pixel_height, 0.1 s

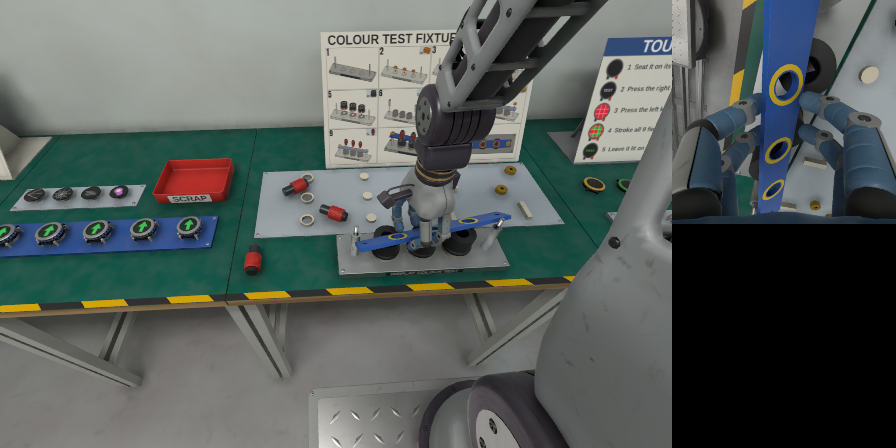R 151 461 354, 1 100 1, -39 -1 92, 29, tips 18 -23 146, 18 23 147, -18 23 146, -18 -23 147. Base. Head -4 51. Camera 546, 0 78 63, 100 0 0

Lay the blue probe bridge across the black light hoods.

R413230085500498500499t500501500i500500500m500500500r500501500
